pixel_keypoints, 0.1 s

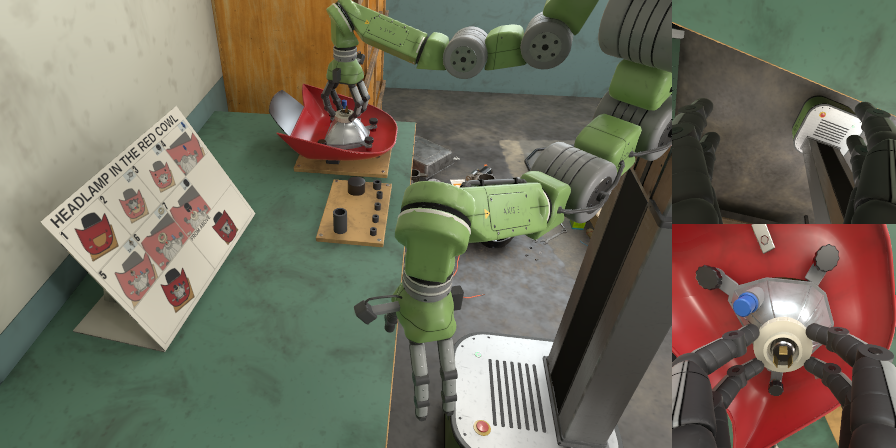R 26 -304 1418, 2 79 61, 86 30 -41, 42, tips 19 -30 146, 18 28 146, -18 28 146, -18 -29 146. L 114 194 734, 2 79 61, -20 -60 78, 126, tips 18 74 147, 18 -74 147, -18 -74 147, -18 74 147. Base. Camera 730, -2 -79 -61

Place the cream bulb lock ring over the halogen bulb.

R508269501498329502519337499t499496500i500506500m500506500r500495500 L587615500 B500500500
